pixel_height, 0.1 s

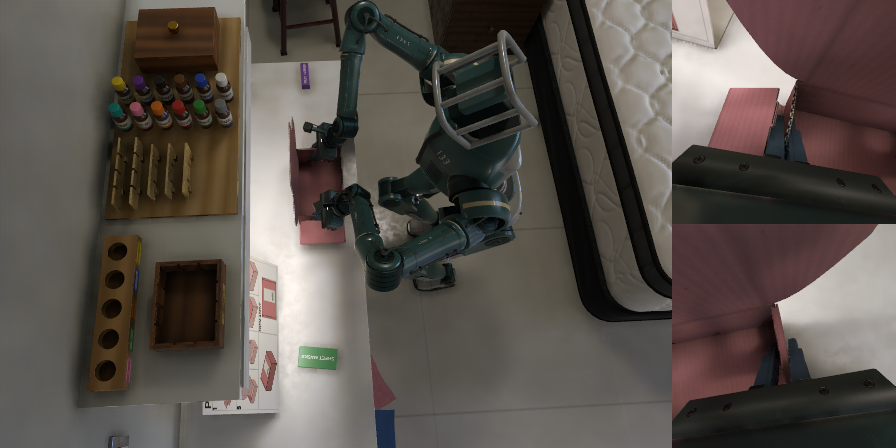R -61 1471 799, -49 87 6, -5 -9 99, 14. L -61 1484 574, -64 76 -5, -7 0 100, 2. Base. Camera 1514, 1 93 35, 100 -1 0

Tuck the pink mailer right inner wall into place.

R312154038490500499493 L310220025500501502501 B500500500
